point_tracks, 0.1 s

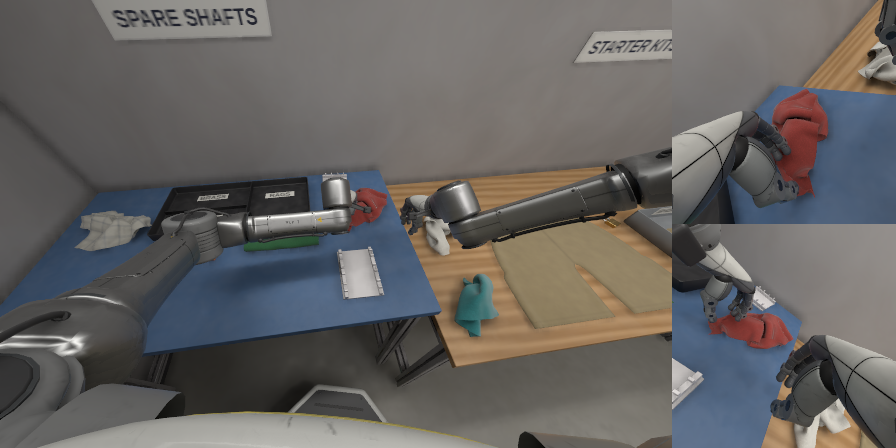R 231 6 712, 0 66 75, -12 -74 66, 26, tips 15 30 134, 25 72 135, 7 72 135, -12 72 132. L 45 -25 805, 1 64 77, -25 75 -62, 39, tips 14 -23 134, 25 -78 135, 6 -78 135, -11 -79 131. Base. Head 5 48. Camera 628, 0 -67 -75
0: (418.2, 196.6, 0.622)
1: (410.1, 230.6, 0.696)
2: (405.2, 219.7, 0.727)
3: (0.015, 0.030, 0.134)
4: (0.025, 0.072, 0.135)
5: (0.007, 0.072, 0.135)
6: (-0.012, 0.072, 0.132)
10: (348.8, 191.0, 0.712)
11: (345.7, 222.1, 0.787)
12: (349.3, 210.2, 0.823)
13: (0.014, -0.023, 0.134)
14: (0.025, -0.078, 0.135)
15: (0.006, -0.078, 0.135)
16: (-0.011, -0.079, 0.131)
base: (0.000, 0.000, 0.000)
head: (0.087, 0.838)

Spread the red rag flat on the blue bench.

0: (418.2, 196.6, 0.622)
1: (410.1, 230.6, 0.697)
2: (405.3, 219.7, 0.727)
3: (0.015, 0.029, 0.134)
10: (348.7, 192.0, 0.714)
11: (345.5, 222.8, 0.789)
12: (349.3, 211.0, 0.825)
14: (0.025, -0.077, 0.135)
16: (-0.011, -0.078, 0.131)
